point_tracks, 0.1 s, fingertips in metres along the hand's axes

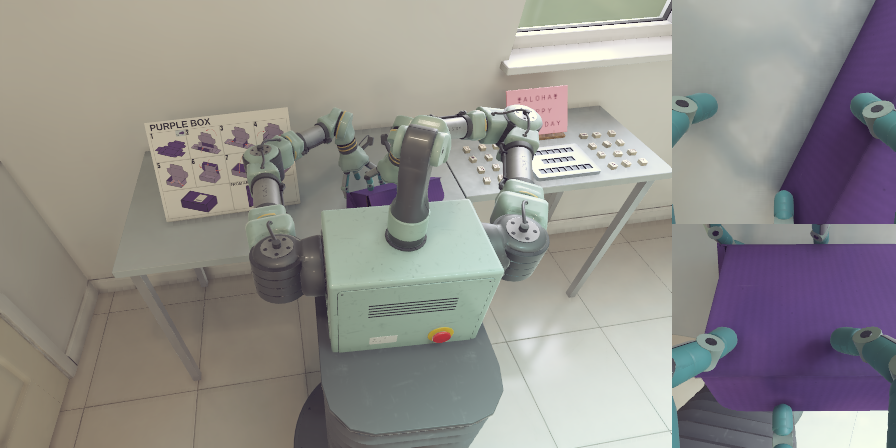R 144 -91 1145, -8 47 88, 97 22 -3, 80, tips 0 -48 147, 41 24 146, -43 23 146. L 87 -120 1337, 33 69 64, 92 -7 -40, 110, tips 0 63 147, 55 -31 147, -54 -32 147. Base. Camera 1724, -2 -70 -72
0: (396.5, 164.0, 1.039)
1: (369.7, 185.8, 1.147)
2: (405.5, 193.9, 1.143)
3 thumb: (0.000, -0.048, 0.147)
4 index: (0.041, 0.024, 0.146)
5 middle: (-0.043, 0.023, 0.146)
10: (350.7, 155.6, 1.260)
11: (381.8, 183.2, 1.311)
12: (343.5, 187.6, 1.363)
13 thumb: (0.000, 0.063, 0.147)
14 index: (0.055, -0.031, 0.147)
15 middle: (-0.054, -0.032, 0.147)
base: (0.000, 0.000, 0.000)

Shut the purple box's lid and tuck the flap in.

0: (395.5, 169.3, 1.056)
1: (368.6, 188.4, 1.165)
2: (403.4, 196.7, 1.164)
5 middle: (-0.041, 0.024, 0.146)
10: (350.8, 155.6, 1.260)
11: (382.0, 183.2, 1.310)
12: (343.5, 187.7, 1.362)
13 thumb: (0.000, 0.064, 0.147)
14 index: (0.055, -0.031, 0.146)
15 middle: (-0.056, -0.032, 0.146)
